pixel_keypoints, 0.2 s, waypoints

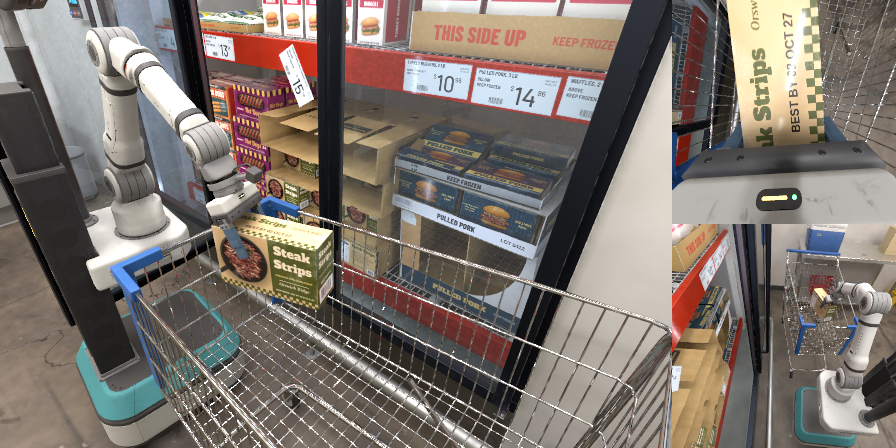R -175 39 829, 34 87 35, -41 47 -78, 79. Camera 1369, 1 -86 -51

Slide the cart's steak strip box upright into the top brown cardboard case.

R381378459418440475407469474
